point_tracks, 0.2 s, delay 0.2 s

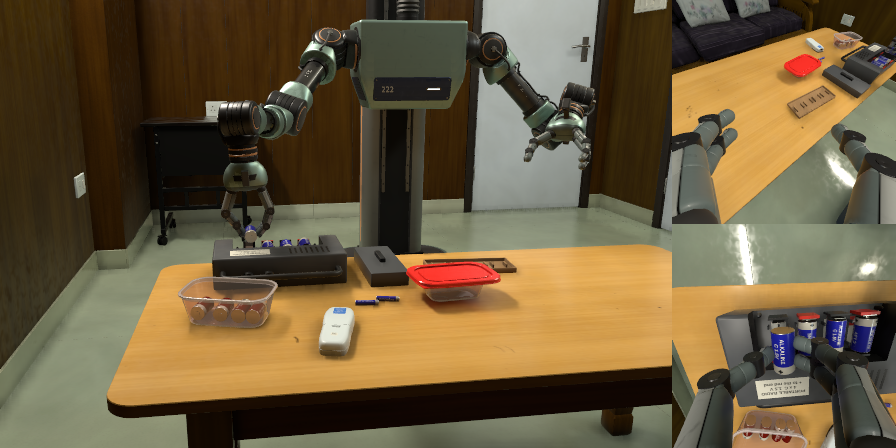R -183 11 1286, 6 96 26, 99 -10 14, 18, tips 0 -18 145, 12 17 146, -12 17 146. L 515 -154 1415, -44 72 -54, -85 -13 51, 106, tips 0 62 145, 12 -61 147, -12 -61 147. Base. Camera 420, 0 -97 -24
0: (244.0, 172.8, 1.255)
1: (240.4, 229.0, 1.284)
2: (258.5, 227.3, 1.289)
3: (0.000, -0.018, 0.145)
4: (0.012, 0.017, 0.146)
5: (-0.012, 0.017, 0.146)
10: (565.7, 125.6, 1.480)
11: (527.0, 155.8, 1.448)
12: (582.5, 159.6, 1.383)
13: (0.000, 0.062, 0.145)
14: (0.012, -0.061, 0.147)
15: (-0.012, -0.061, 0.147)
base: (0.000, 0.000, 0.000)

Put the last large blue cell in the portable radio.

0: (243.1, 174.5, 1.257)
1: (242.9, 230.3, 1.285)
2: (254.0, 229.3, 1.289)
3: (0.000, 0.007, 0.132)
4: (0.012, -0.002, 0.138)
5: (-0.012, -0.003, 0.138)
10: (565.7, 125.5, 1.481)
11: (526.9, 155.7, 1.448)
12: (582.6, 159.5, 1.383)
14: (0.012, -0.061, 0.146)
